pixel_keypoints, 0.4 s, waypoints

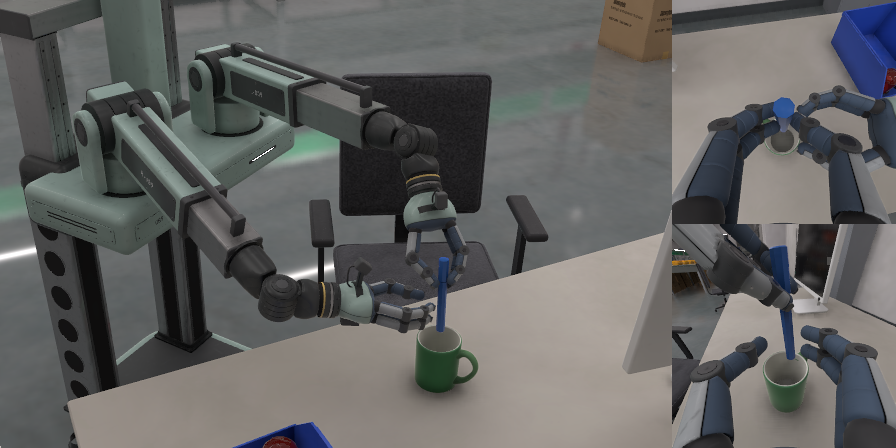R 144 136 1356, 97 6 24, 18 48 -86, 36, tips 0 -27 145, 12 26 146, -12 26 146. L 178 91 1342, 16 96 -25, -98 12 -16, 9, tips 0 14 145, 12 -13 147, -12 -11 147. Camera 975, 1 -86 -50

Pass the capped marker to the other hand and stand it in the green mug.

R484611490549600492558630489t500500500i500501500m500500500 L591478500599580501609578499t500497499i500503499m500503499
